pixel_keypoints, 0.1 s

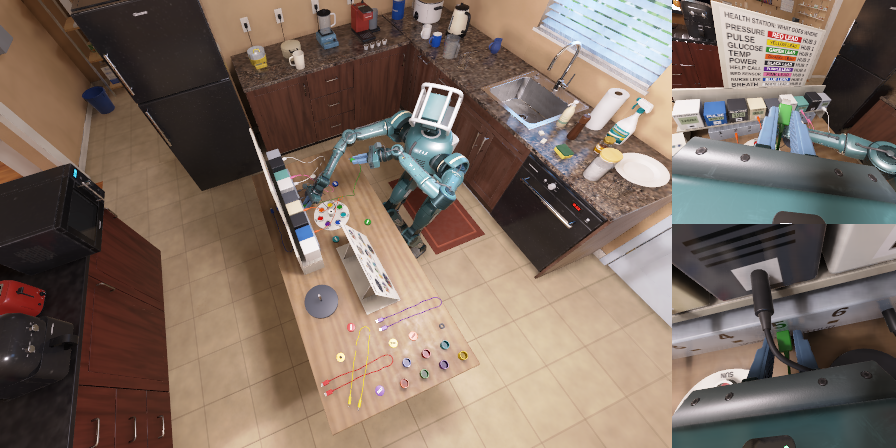R -191 -119 1826, -56 63 54, -37 -77 52, 27. L 94 -316 1429, -94 10 33, 9 -85 52, 17. Base. Camera 1508, -8 -53 -84

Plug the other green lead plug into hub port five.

R479450499 L542397500518401497518405503 B500500500
